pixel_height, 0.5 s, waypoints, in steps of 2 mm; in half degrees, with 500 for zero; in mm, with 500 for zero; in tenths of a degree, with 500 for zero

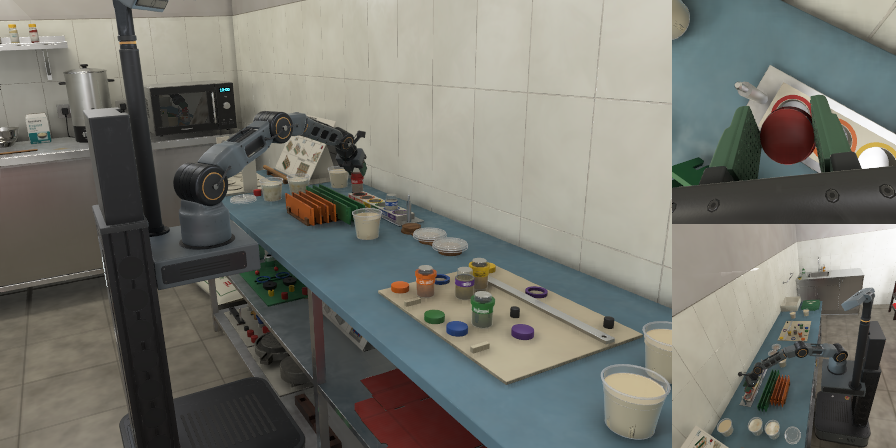R 62 462 2168, 31 73 61, 90 -1 -44, 43. Base. Camera 1390, -1 30 95, 100 4 0

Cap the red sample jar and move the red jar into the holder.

R357169462500500500490 B500500500
